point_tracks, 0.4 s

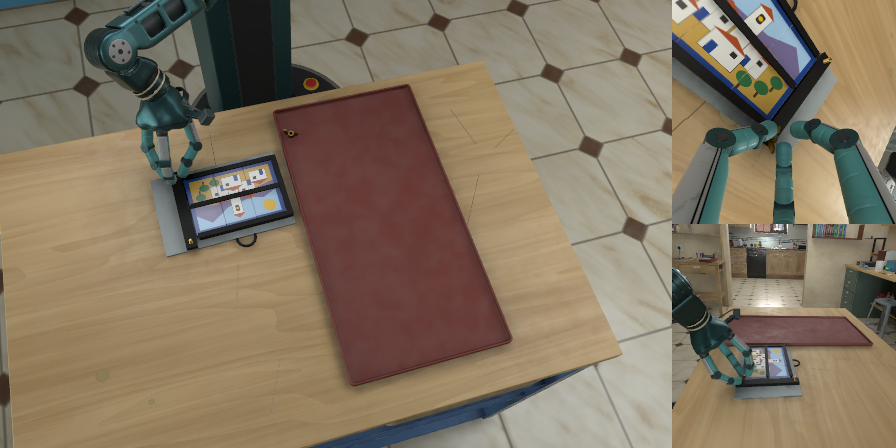R -298 -94 1122, 0 87 50, -82 28 -50, 17, tips 0 -18 153, 14 8 152, -15 8 152. Base. Camera 1028, 5 -43 -90
0: (162.4, 108.2, 1.062)
1: (181.1, 168.9, 1.131)
2: (161.5, 173.9, 1.112)
3: (0.000, -0.018, 0.153)
4: (0.014, 0.008, 0.152)
5: (-0.015, 0.008, 0.152)
base: (0.000, 0.000, 0.000)

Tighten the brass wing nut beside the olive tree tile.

0: (178.8, 110.8, 1.064)
1: (182.0, 172.5, 1.130)
2: (160.7, 170.6, 1.117)
3: (0.000, -0.018, 0.152)
4: (0.014, 0.009, 0.152)
5: (-0.015, 0.008, 0.153)
